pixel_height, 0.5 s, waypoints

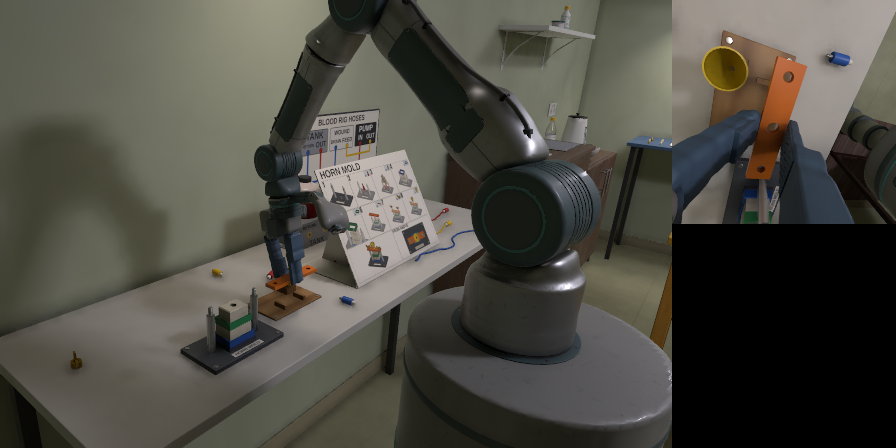R -66 464 982, 16 98 -13, 77 -21 -60, 27. Base. Camera 542, 2 33 94, 100 -5 0

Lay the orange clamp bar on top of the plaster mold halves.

R248260166501502499491 B500500500
